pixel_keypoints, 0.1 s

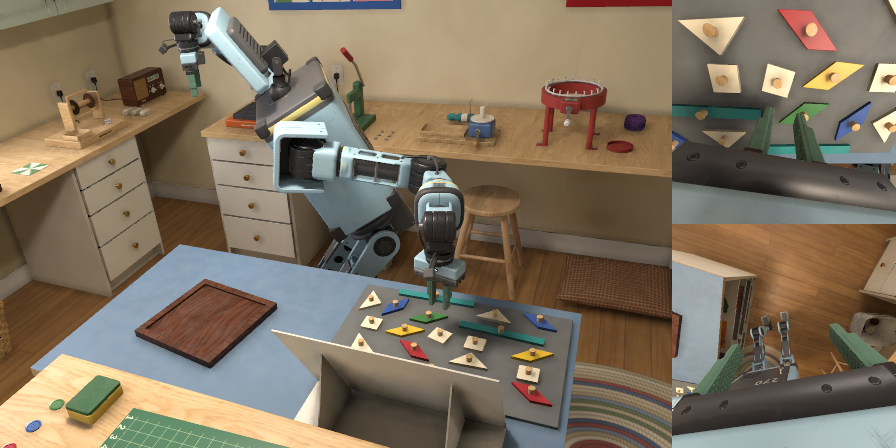R -461 -449 1983, 8 87 48, -11 -47 88, 110. L 248 187 1445, 8 87 48, -80 -23 55, 26. Base. Camera 971, -8 -87 -48

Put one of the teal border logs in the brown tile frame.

R353241500 L624557493614617493632625494
